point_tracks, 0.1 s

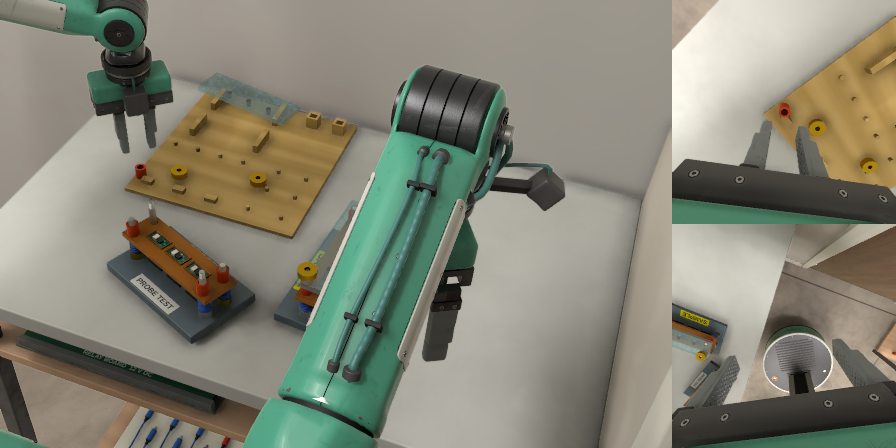R 79 70 836, -5 73 68, 15 68 -72, 110. L -300 -125 1344, -4 73 68, 93 -23 30, 29. Base. Camera 917, 5 -73 -68
0: (434.9, 202.0, 0.755)
1: (404.5, 249.4, 0.883)
2: (435.4, 351.6, 0.790)
10: (127.5, 72.5, 1.263)
11: (152.6, 136.7, 1.352)
12: (120.5, 143.1, 1.337)
base: (0.000, 0.000, 0.000)

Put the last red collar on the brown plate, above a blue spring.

0: (434.9, 202.1, 0.755)
1: (404.6, 249.5, 0.883)
2: (435.5, 351.7, 0.790)
10: (128.7, 81.1, 1.277)
11: (153.4, 144.1, 1.366)
12: (121.6, 150.6, 1.351)
